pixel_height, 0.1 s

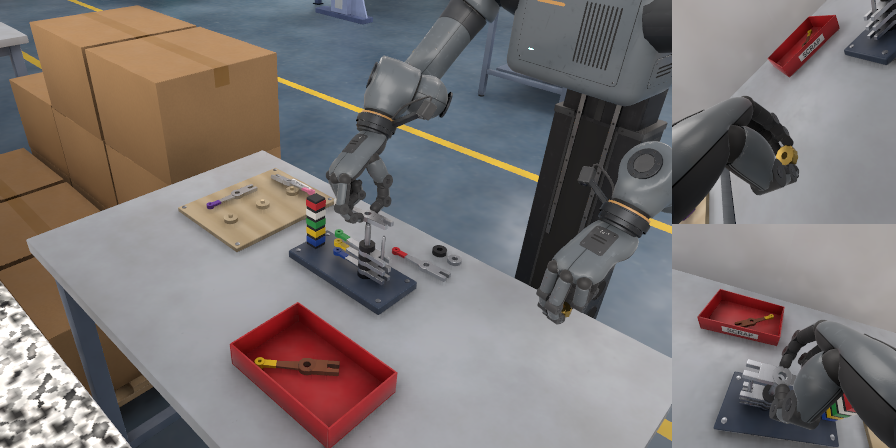R 57 490 773, 22 94 -24, -85 6 -52, 10, tips 17 27 108, 25 63 110, 6 45 64, -14 43 56. L 339 544 628, -1 100 0, 81 1 59, 21, tips 16 -27 123, 25 -65 125, 6 -64 125, -14 -42 56. Base. Camera 619, 1 55 84, 100 -2 0

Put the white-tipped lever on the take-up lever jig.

R364219124500500500490t501503499i500493497m500500500r500500500 L560304076500500500485t502484496i500509497m499507498r500500500 B500500500
